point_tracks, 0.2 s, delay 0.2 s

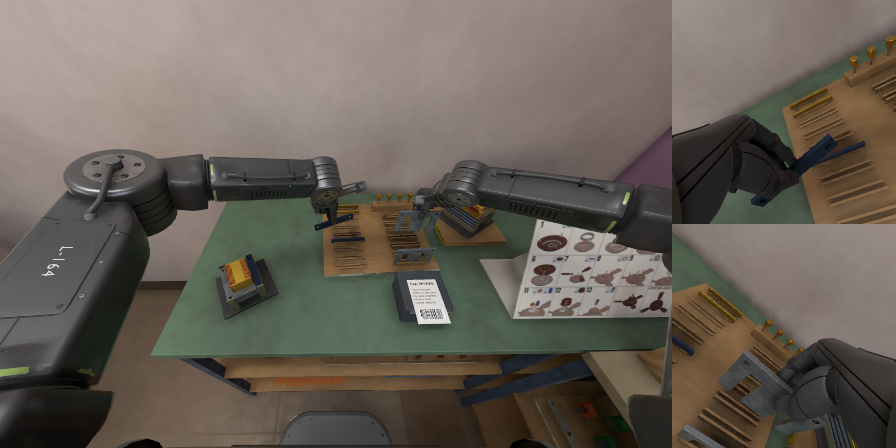R 230 -23 622, -2 70 71, -3 -71 70, 0, tips 12 32 104, 20 45 105, 5 45 105, -8 34 48, -18 35 43. L -8 -13 627, 18 76 63, 27 57 -77, 1, tips 12 -33 104, 19 -46 105, 5 -46 105, -8 -36 47, -18 -35 43. Base. Head 0 46. Camera 1460, 0 -69 -72
0: (432.3, 178.3, 0.536)
1: (419.0, 217.3, 0.615)
2: (416.9, 212.2, 0.629)
3: (0.012, 0.032, 0.104)
4: (0.020, 0.045, 0.105)
5: (0.005, 0.045, 0.105)
6: (-0.008, 0.034, 0.048)
7: (-0.018, 0.035, 0.043)
10: (323.1, 180.7, 0.552)
11: (333.3, 220.3, 0.619)
12: (331.3, 216.2, 0.635)
13: (0.012, -0.033, 0.104)
14: (0.019, -0.046, 0.105)
15: (0.005, -0.046, 0.105)
16: (-0.008, -0.036, 0.047)
17: (-0.018, -0.035, 0.043)
base: (0.000, 0.000, 0.000)
head: (0.000, 0.800)

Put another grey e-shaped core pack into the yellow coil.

0: (431.5, 175.9, 0.536)
1: (418.1, 215.3, 0.614)
2: (416.1, 210.4, 0.629)
3: (0.014, 0.050, 0.097)
4: (0.018, 0.037, 0.101)
5: (0.005, 0.036, 0.100)
6: (-0.008, 0.036, 0.047)
10: (323.1, 180.7, 0.552)
11: (333.2, 220.3, 0.619)
12: (331.3, 216.3, 0.634)
13: (0.014, -0.047, 0.099)
14: (0.018, -0.038, 0.102)
15: (0.004, -0.039, 0.102)
16: (-0.008, -0.035, 0.048)
head: (0.002, 0.799)
